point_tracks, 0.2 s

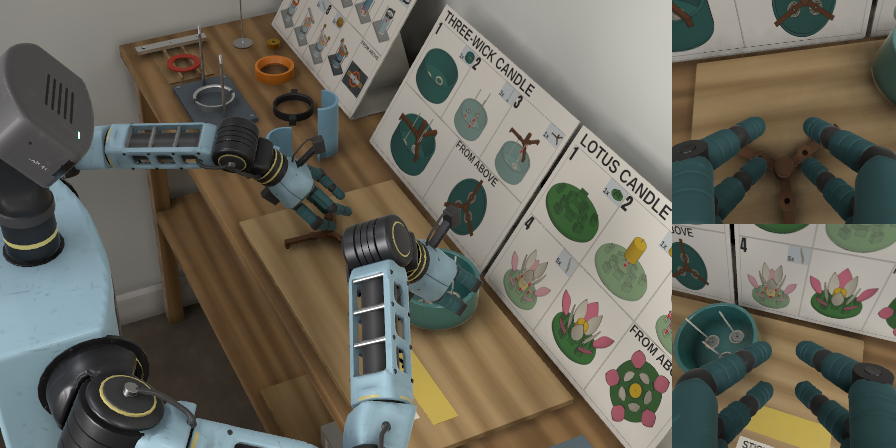R 166 85 1489, 52 26 81, 65 49 -58, 17, tips 19 -17 131, 19 17 131, -19 17 131, -19 -17 131. L -4 -25 1793, 69 44 58, 24 61 -75, 28, tips 19 22 131, 19 -22 131, -19 -22 131, -19 22 131. Base. Camera 1188, 0 -77 -63
0: (414.3, 264.0, 1.391)
1: (444.8, 277.1, 1.500)
2: (464.1, 291.1, 1.478)
3: (0.019, -0.017, 0.131)
4: (0.019, 0.017, 0.131)
5: (-0.019, 0.017, 0.131)
6: (-0.019, -0.017, 0.131)
10: (281.2, 174.4, 1.724)
11: (336.1, 216.6, 1.775)
12: (329.4, 199.3, 1.811)
13: (0.019, 0.022, 0.131)
14: (0.019, -0.022, 0.131)
15: (-0.019, -0.022, 0.131)
16: (-0.019, 0.022, 0.131)
base: (0.000, 0.000, 0.000)

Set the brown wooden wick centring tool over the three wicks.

0: (423.2, 291.6, 1.344)
1: (458.6, 306.3, 1.448)
2: (477.1, 322.2, 1.424)
3: (0.019, -0.016, 0.131)
10: (281.4, 174.4, 1.724)
11: (336.3, 216.6, 1.775)
12: (329.5, 199.2, 1.811)
